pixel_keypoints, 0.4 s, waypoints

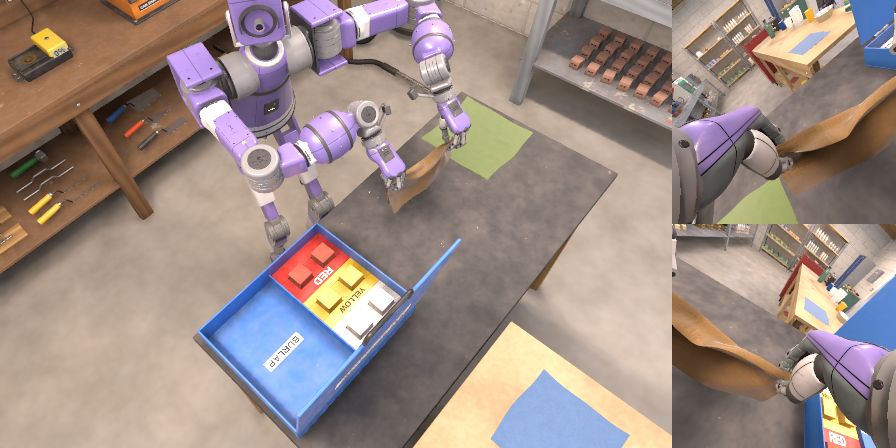R 155 -114 1401, 6 55 83, 62 63 -46, 0, tips 17 43 122, 24 55 125, 6 54 124, -10 43 56. L 331 -233 1468, 6 55 83, -62 -64 46, 0, tips 16 -41 123, 23 -55 125, 6 -54 124, -10 -43 56. Base. Camera 1300, -6 -55 -83

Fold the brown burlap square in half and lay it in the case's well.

R534410458532449462536457461t500505499i499496498m500497498r500500500 L611358445604400449608408448t500493497i500505498m500503499r500500500 B500500500
